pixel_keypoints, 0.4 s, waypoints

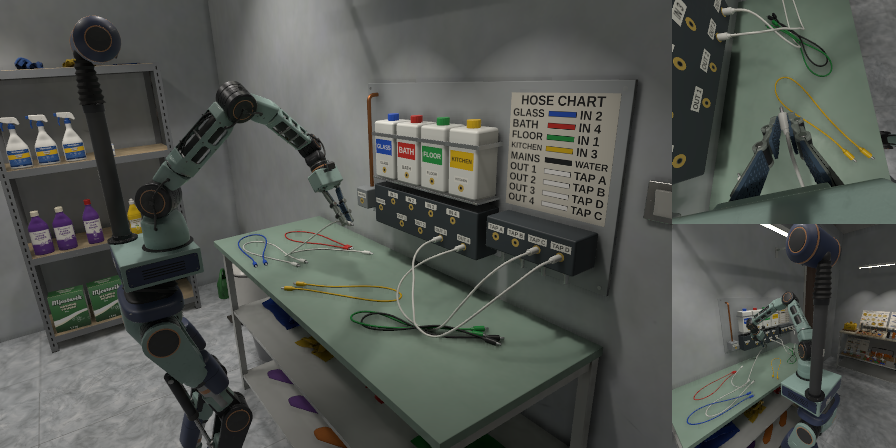R 32 -19 1549, 45 88 -14, -72 27 -64, 15. Base. Camera 700, -6 -95 -32

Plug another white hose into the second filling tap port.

R485425457506470464502473465 B500500500
